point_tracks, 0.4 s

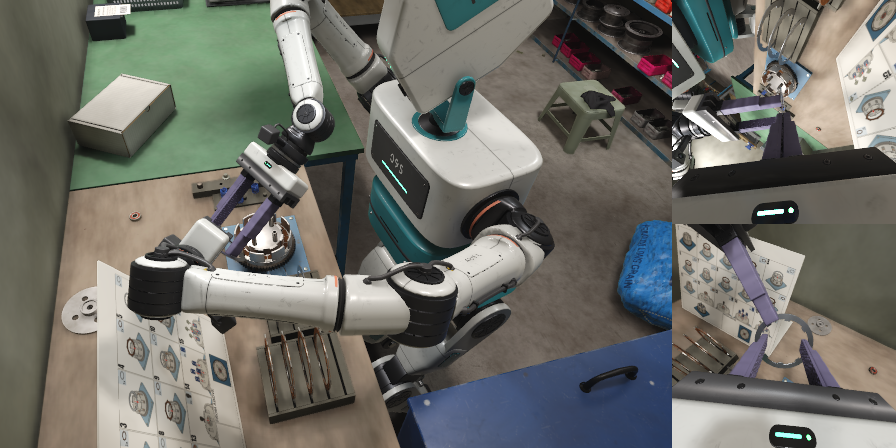R -199 24 853, -62 78 8, -66 -57 48, 60. L -204 38 798, -2 -12 99, -62 78 8, 1. Base. Camera 855, 5 -67 -74
0: (263.7, 183.1, 0.843)
1: (235.1, 250.3, 0.833)
2: (210.2, 223.6, 0.872)
10: (191.7, 260.4, 0.679)
11: (207.9, 251.1, 0.799)
12: (215.6, 241.2, 0.797)
base: (0.000, 0.000, 0.000)

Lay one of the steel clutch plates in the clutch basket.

0: (263.8, 183.2, 0.843)
1: (235.6, 250.8, 0.833)
2: (209.9, 223.3, 0.873)
10: (192.1, 260.0, 0.680)
11: (204.7, 255.1, 0.801)
12: (219.3, 236.3, 0.797)
